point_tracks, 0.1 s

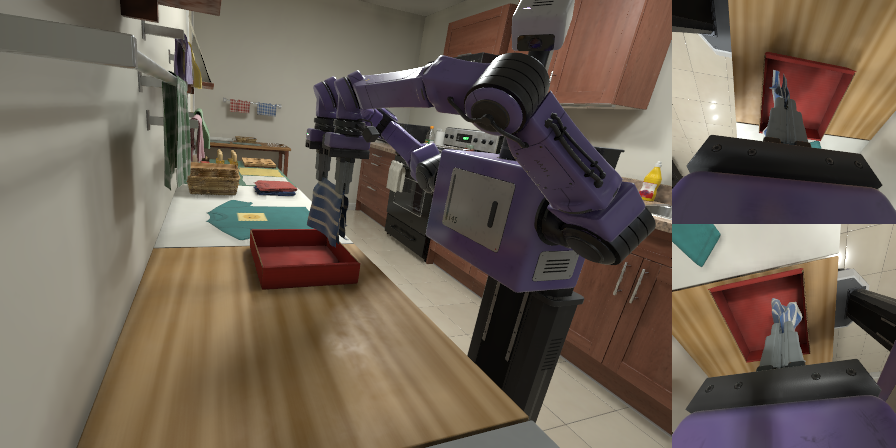R -39 -132 956, -11 95 30, 94 0 34, 4. L 14 -84 814, -11 95 30, -94 0 -33, 4. Base. Camera 393, 11 -95 -30
0: (325.2, 130.2, 0.920)
1: (316.6, 174.9, 0.952)
2: (325.0, 175.3, 0.960)
10: (347.1, 134.6, 0.779)
11: (336.4, 186.9, 0.810)
12: (345.8, 187.2, 0.818)
base: (0.000, 0.000, 0.000)

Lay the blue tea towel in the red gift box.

0: (324.0, 133.1, 0.929)
1: (315.1, 177.2, 0.961)
2: (324.2, 177.6, 0.970)
10: (345.1, 138.9, 0.788)
11: (334.1, 190.3, 0.820)
12: (344.1, 190.7, 0.829)
